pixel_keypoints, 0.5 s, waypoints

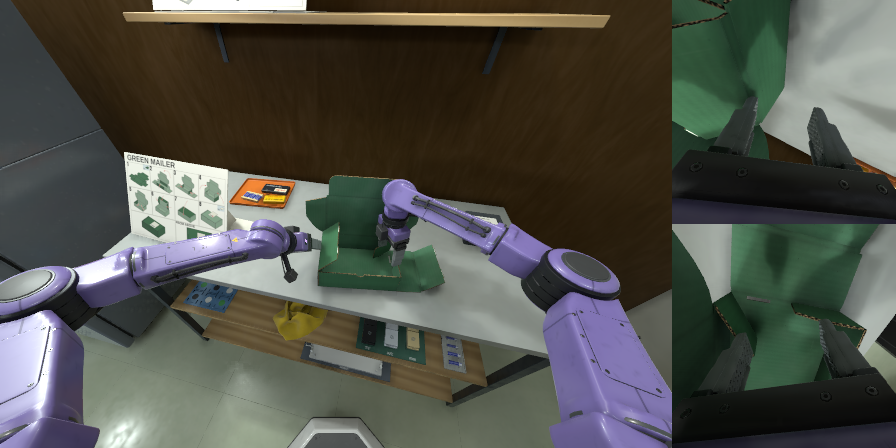R 165 87 693, 4 76 65, 33 61 -72, 74. L -86 68 697, 35 16 92, -94 12 33, 56. Base. Head 0 44. Camera 626, 0 -72 -69

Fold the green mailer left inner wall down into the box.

R557505507543530512560566509 L454526504462533506487529500 B500500500 E505500
